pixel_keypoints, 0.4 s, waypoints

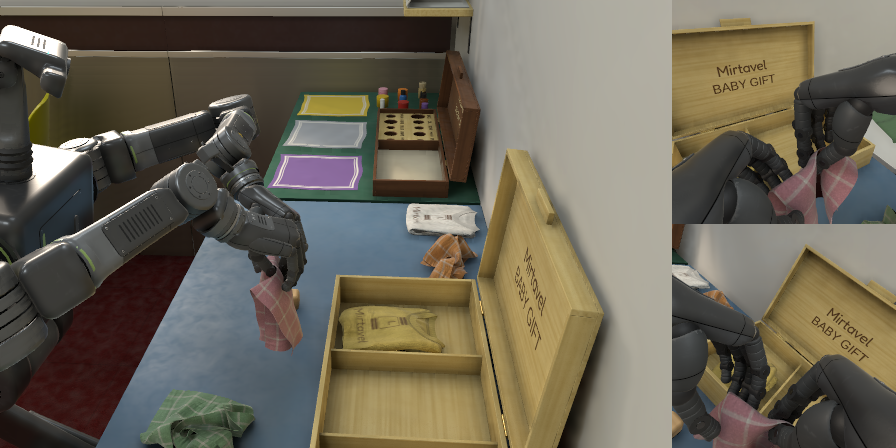R -84 78 1025, 13 78 61, 96 -25 11, 0, tips 14 36 125, 22 49 125, 6 50 126, -13 47 122, -27 49 110. L -105 66 1072, -4 99 -14, -97 0 26, 28, tips 15 -26 124, 21 -69 125, 4 -68 125, -13 -68 122, -28 -71 109. Base. Camera 1561, -1 -88 -47

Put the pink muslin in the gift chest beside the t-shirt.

R431483500t505536483i497481491m500490495r500501500l500500500 L441452500427558499447559502t500493500i500506500m500508500r500509500l500509500 B500500500
